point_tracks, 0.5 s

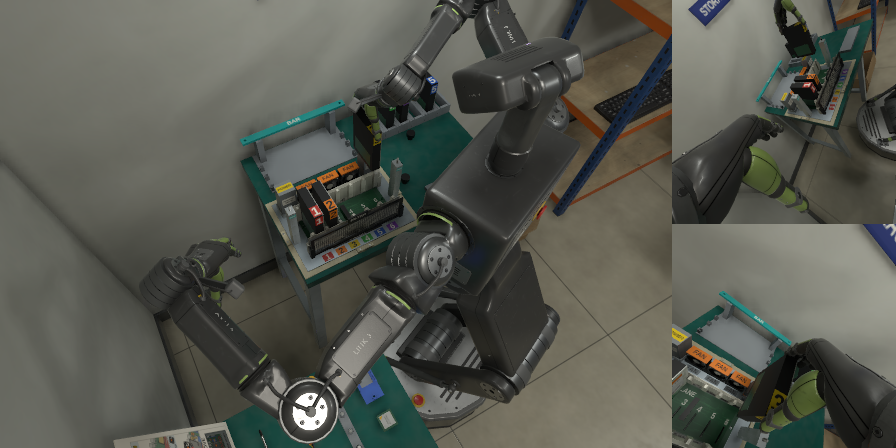R 77 -258 1185, 2 53 85, -47 -75 48, 96, tips 15 -9 124, 21 105 124, 4 104 125, -12 99 122, -28 99 105. L -224 109 956, 4 52 85, -19 84 -51, 96, tips 15 12 123, 21 -106 124, 4 -106 125, -13 -107 122, -28 -104 102. Base. Camera 1136, -2 -53 -85
0: (367.5, 84.0, 1.083)
1: (377.2, 136.2, 1.157)
2: (354.4, 106.7, 1.212)
3: (0.015, -0.009, 0.124)
4: (0.021, 0.105, 0.124)
5: (0.004, 0.104, 0.125)
6: (-0.012, 0.099, 0.122)
7: (-0.028, 0.099, 0.105)
10: (209.4, 248.5, 0.854)
11: (216.3, 302.9, 0.927)
12: (233.7, 251.8, 0.986)
13: (0.015, 0.012, 0.123)
14: (0.021, -0.106, 0.124)
15: (0.004, -0.106, 0.125)
16: (-0.013, -0.107, 0.122)
17: (-0.028, -0.104, 0.102)
base: (0.000, 0.000, 0.000)

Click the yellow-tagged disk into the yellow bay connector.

0: (338.8, 130.3, 1.067)
1: (348.7, 178.5, 1.144)
2: (329.2, 150.0, 1.193)
3: (0.016, 0.035, 0.126)
4: (0.020, 0.078, 0.129)
5: (0.004, 0.086, 0.126)
6: (-0.012, 0.098, 0.122)
7: (-0.028, 0.103, 0.102)
10: (209.5, 248.7, 0.854)
11: (216.3, 303.0, 0.927)
12: (233.7, 251.9, 0.986)
